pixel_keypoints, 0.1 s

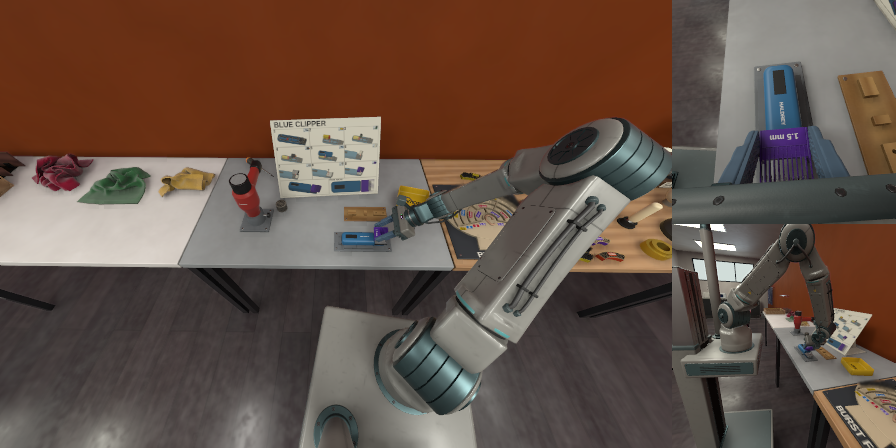R 152 28 793, -71 38 60, 5 -81 58, 48. Base. Camera 729, 0 -59 -81

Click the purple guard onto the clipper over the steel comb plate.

R575493515545524514543503506 B500500500
